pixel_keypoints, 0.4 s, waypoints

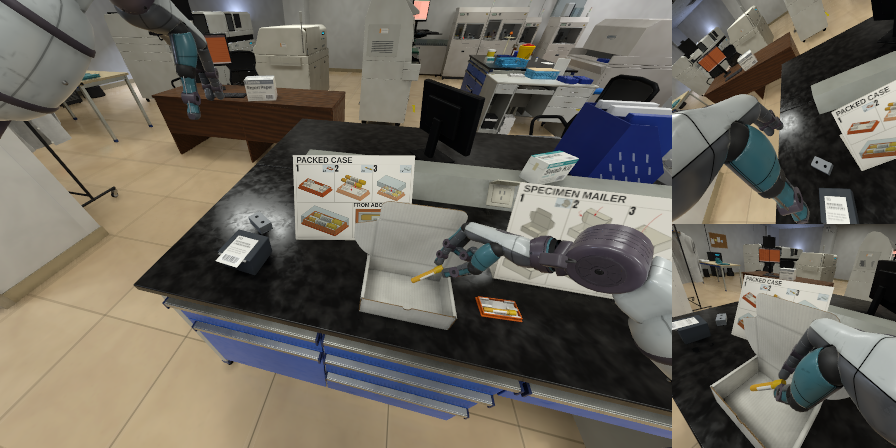R 257 97 544, -50 62 60, -17 -75 64, 2, tips 21 42 153, 24 72 155, 9 56 78. L -279 -265 494, 1 74 67, 9 67 -74, 119, tips 22 14 152, 30 -130 154, 6 -130 154. Base. Camera 623, 0 -74 -67

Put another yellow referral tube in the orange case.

R723552529667592515663584509t500507498i501492498m500500500 L344204499357329499379302500 B500500500
